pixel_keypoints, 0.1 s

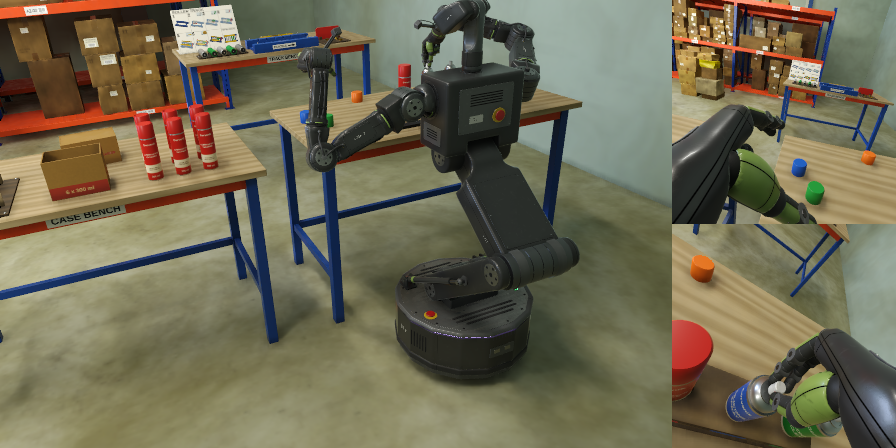R 384 -667 2269, 3 89 46, -23 -44 87, 5, tips 15 36 124, 24 57 126, 6 55 124, -10 43 56, -22 42 51. L -55 -540 1864, 33 13 93, 77 54 -35, 96, tips 15 12 123, 23 -106 124, 6 -106 125, -10 -40 66, -21 -39 59. Base. Camera 1472, -6 -89 -46

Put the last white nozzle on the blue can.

R593219500592264505590262500t504522491i496483493m500493497r500500500l500500500 L470241501496274500471252500t500500500i500500500m500500500l500500500
